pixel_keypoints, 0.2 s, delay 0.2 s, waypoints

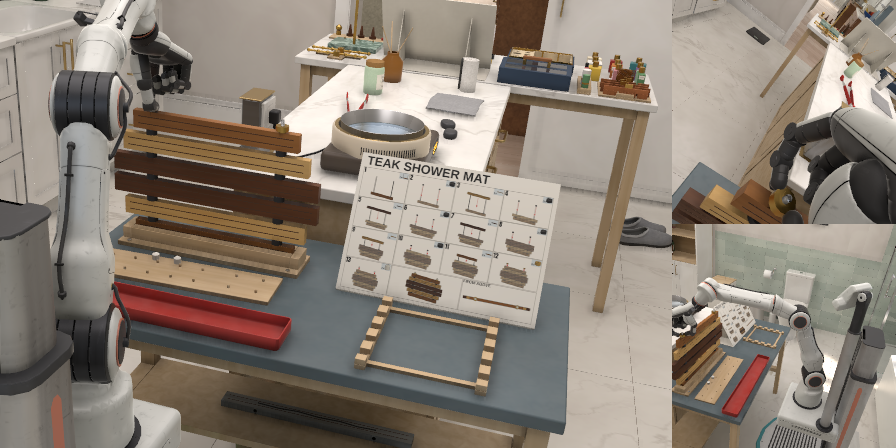R -396 -247 1806, -7 91 41, 28 -38 88, 1, tips 11 50 155, 39 81 156, 9 63 99, -14 59 88, -30 58 80. Base. Camera 856, 7 -91 -41

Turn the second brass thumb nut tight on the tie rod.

R317247500317329501319327498t512503497i491497497m500500500r500500499l500500500 B500500500
